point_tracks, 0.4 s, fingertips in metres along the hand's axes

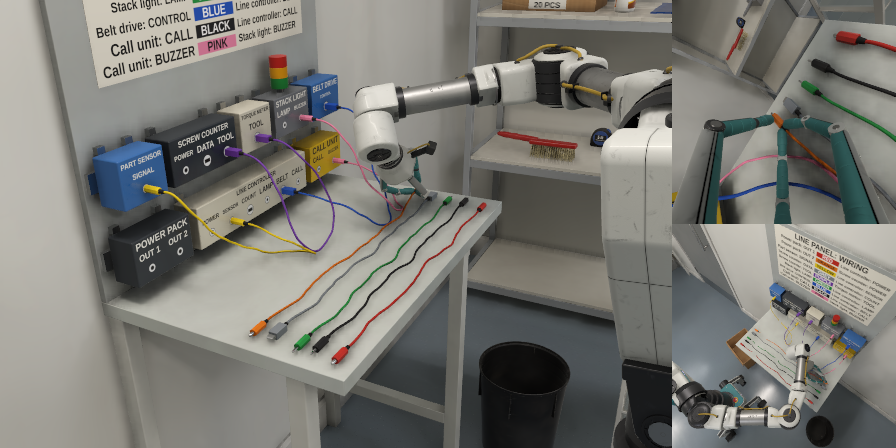R 179 -76 1515, 36 29 89, -25 95 -21, 13, tips 0 -24 200, 7 1 197, -7 1 197. Base. Camera 584, -4 -91 -41
0: (399.6, 170.4, 1.409)
1: (415.8, 182.8, 1.519)
2: (412.5, 196.5, 1.512)
3 thumb: (0.000, -0.024, 0.200)
4 index: (0.007, 0.001, 0.197)
5 middle: (-0.007, 0.001, 0.197)
base: (0.000, 0.000, 0.000)

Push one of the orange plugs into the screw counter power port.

0: (404.7, 145.1, 1.338)
1: (413.8, 160.1, 1.453)
2: (412.0, 173.3, 1.446)
4 index: (-0.005, 0.000, 0.193)
5 middle: (0.006, 0.000, 0.193)
